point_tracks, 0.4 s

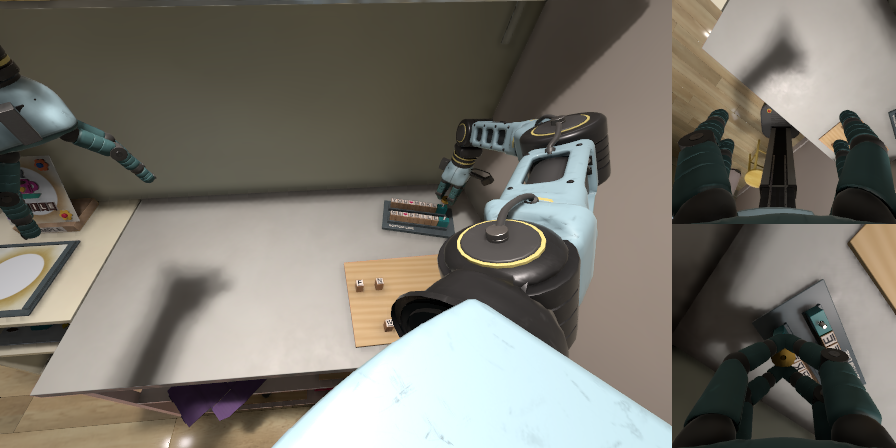R 341 -80 819, 0 66 76, -65 57 -50, 0, tips 19 -2 130, 19 4 131, -19 2 130, -19 -5 130. L -320 -41 341, 0 65 76, 68 -56 48, 112, tips 19 66 131, 19 -66 131, -19 -66 131, -19 66 131. Base. Camera 1457, 0 -65 -76
0: (459.3, 165.4, 0.728)
1: (446.9, 195.5, 0.824)
2: (444.1, 198.9, 0.814)
3: (0.019, -0.002, 0.130)
4: (0.019, 0.004, 0.131)
5: (-0.019, 0.002, 0.130)
6: (-0.019, -0.005, 0.130)
10: (-4.4, 96.1, 0.250)
11: (138.9, 167.6, 0.373)
12: (22.3, 219.1, 0.309)
13: (0.019, 0.066, 0.131)
14: (0.019, -0.066, 0.131)
15: (-0.019, -0.066, 0.131)
16: (-0.019, 0.066, 0.131)
base: (0.000, 0.000, 0.000)

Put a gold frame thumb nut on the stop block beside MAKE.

0: (458.6, 166.2, 0.731)
1: (446.5, 196.0, 0.827)
2: (443.7, 199.5, 0.817)
3: (0.018, 0.003, 0.128)
4: (0.019, -0.004, 0.127)
5: (-0.019, -0.004, 0.127)
6: (-0.019, 0.001, 0.127)
10: (-4.5, 96.2, 0.250)
11: (139.0, 167.6, 0.372)
12: (22.4, 219.2, 0.309)
